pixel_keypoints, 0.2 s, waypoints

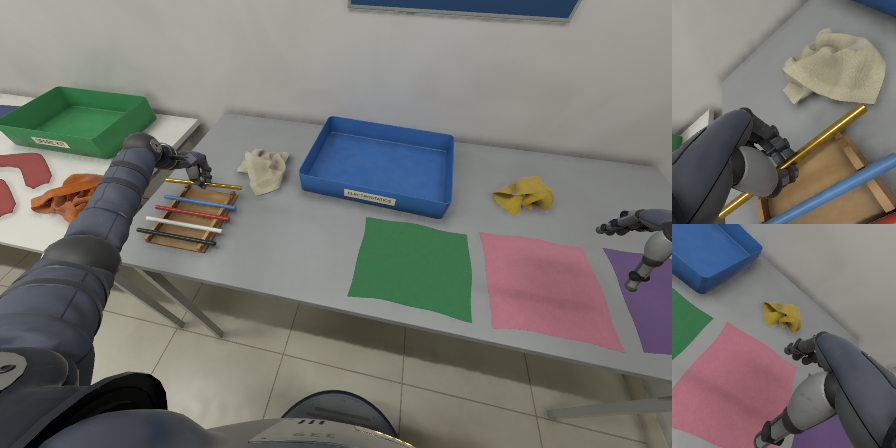R 505 55 485, 0 62 79, 22 -77 60, 96, tips 15 -12 123, 21 106 124, 4 106 125, -13 107 122, -28 104 102. L -404 -127 834, 0 62 79, -22 77 -60, 7, tips 16 -35 124, 20 -58 126, 4 -57 125, -13 -56 121, -27 -54 109. Base. Head 10 52. Camera 649, 0 -61 -79

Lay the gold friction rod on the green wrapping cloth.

R847480498795589499767507499 L379385405392441420395435415t500480492i500513494m500506497r500501499l499499500 B500500499 E500500
